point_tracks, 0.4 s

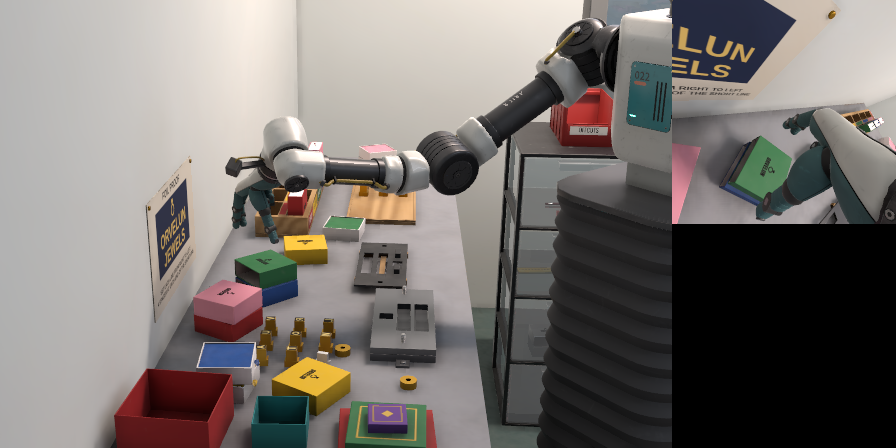R -154 10 1726, 6 92 38, -63 -26 74, 96, tips 15 -12 123, 24 106 124, 7 106 125, -10 40 66, -21 39 59. Base. Camera 738, 0 -94 -34
0: (249.0, 169.6, 1.680)
1: (272.5, 236.6, 1.683)
2: (238.8, 220.7, 1.769)
3: (0.015, -0.012, 0.123)
4: (0.024, 0.106, 0.124)
5: (0.007, 0.106, 0.125)
6: (-0.010, 0.040, 0.066)
7: (-0.021, 0.039, 0.059)
base: (0.000, 0.000, 0.000)

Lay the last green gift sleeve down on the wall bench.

0: (247.4, 177.6, 1.688)
1: (270.8, 244.2, 1.691)
2: (237.4, 228.0, 1.777)
4: (0.024, 0.106, 0.125)
